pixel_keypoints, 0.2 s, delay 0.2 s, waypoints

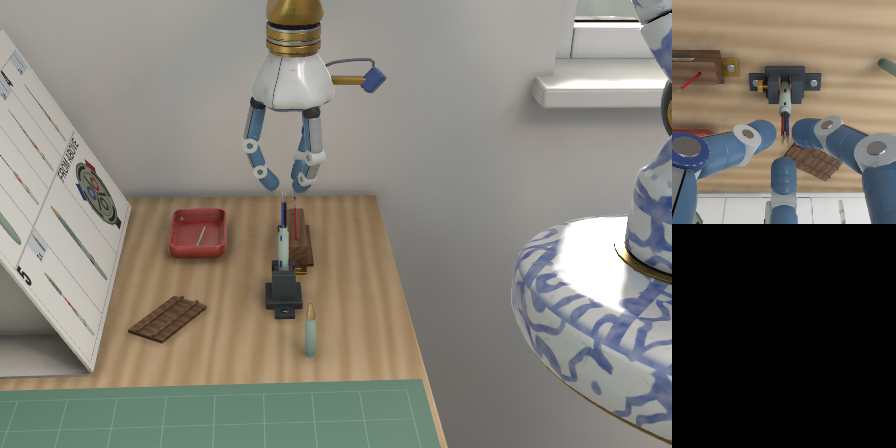R -50 -56 1160, -3 90 44, -43 38 -82, 19, tips 0 -15 146, 13 7 147, -20 11 150. Camera 616, 2 -90 -43

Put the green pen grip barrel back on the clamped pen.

R448277500454419498440434502t500500500i500500500m506497497
